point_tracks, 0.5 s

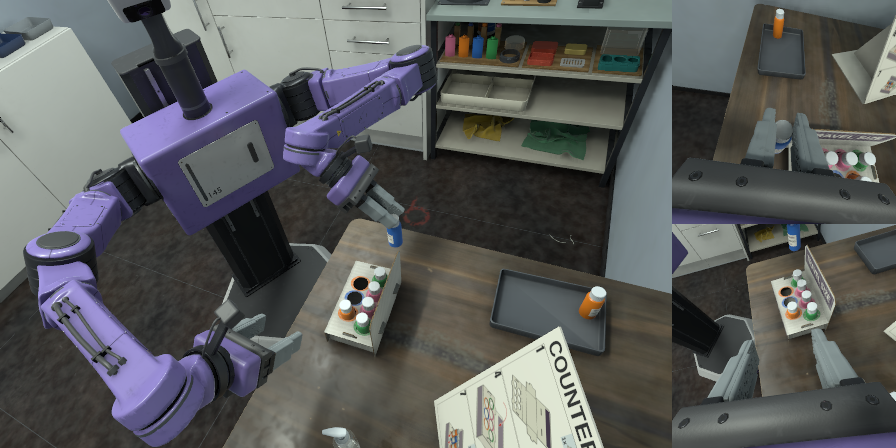R -92 168 643, 49 -12 86, 85 28 -45, 60. L 107 -16 796, 78 61 12, -47 71 -53, 21. Base. Camera 777, -17 -65 -74
0: (217.3, 364.9, 0.540)
1: (254.8, 322.4, 0.661)
2: (295.9, 343.3, 0.625)
10: (342.2, 175.1, 0.781)
11: (387.2, 222.3, 0.785)
12: (395.8, 207.2, 0.807)
base: (0.000, 0.000, 0.000)

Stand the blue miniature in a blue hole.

0: (216.9, 365.3, 0.540)
1: (254.6, 322.7, 0.661)
2: (295.6, 343.7, 0.625)
10: (294.6, 216.3, 0.748)
11: (347.2, 256.7, 0.763)
12: (351.1, 248.3, 0.775)
